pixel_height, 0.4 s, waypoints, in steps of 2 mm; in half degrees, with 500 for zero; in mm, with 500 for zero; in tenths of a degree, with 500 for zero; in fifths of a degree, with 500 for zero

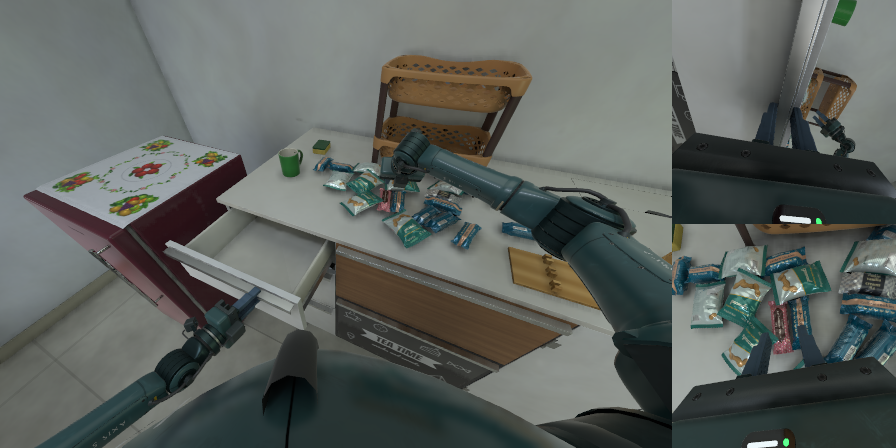R 184 386 592, 9 78 62, 99 1 -15, 37. L -215 554 298, 48 16 86, 7 -99 14, 20. Base. Head -8 44. Camera 1434, 0 69 72, 100 0 0

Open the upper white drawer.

R389181510501506500500 L229329438499501502480 B500500500
